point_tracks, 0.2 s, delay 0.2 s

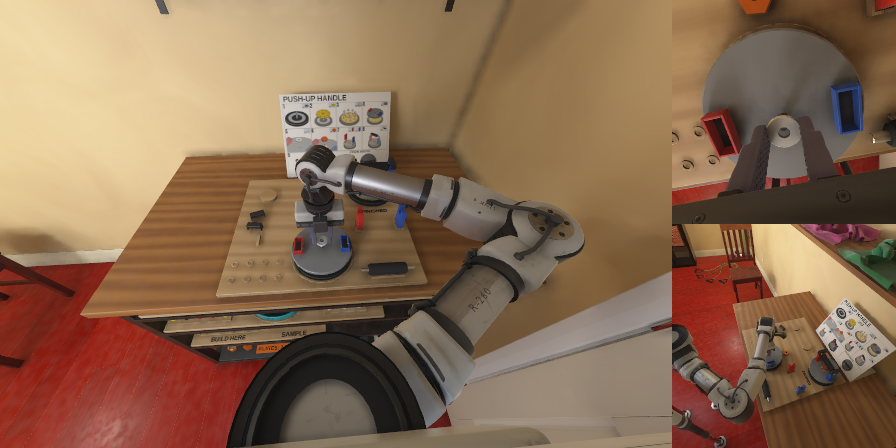R -38 38 599, 0 66 75, 100 -5 5, 29. Base. Head -4 49. Camera 570, 0 -66 -75
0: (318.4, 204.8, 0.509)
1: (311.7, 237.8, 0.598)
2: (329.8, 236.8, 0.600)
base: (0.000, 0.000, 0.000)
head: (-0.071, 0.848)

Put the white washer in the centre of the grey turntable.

0: (318.0, 204.8, 0.513)
1: (317.0, 237.7, 0.602)
2: (324.4, 237.3, 0.603)
